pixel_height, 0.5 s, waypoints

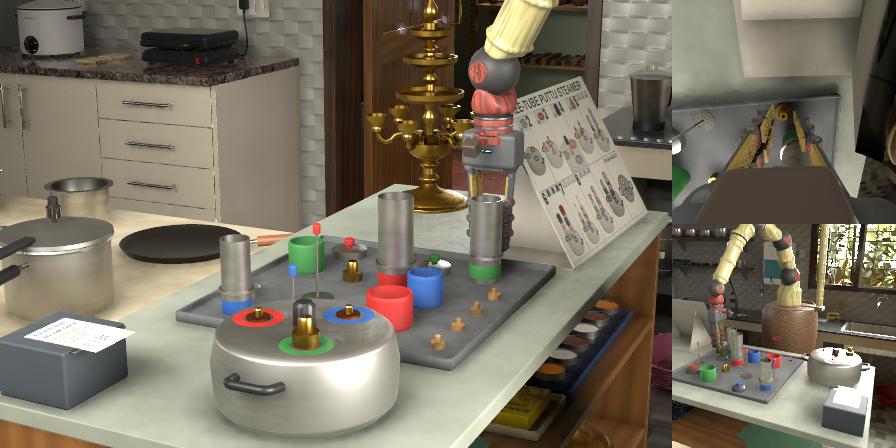R 252 513 1790, 1 100 -1, 86 -1 -50, 32. Base. Camera 571, 0 26 96, 100 1 0

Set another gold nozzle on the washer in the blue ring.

R491246041500500500500 B500500500
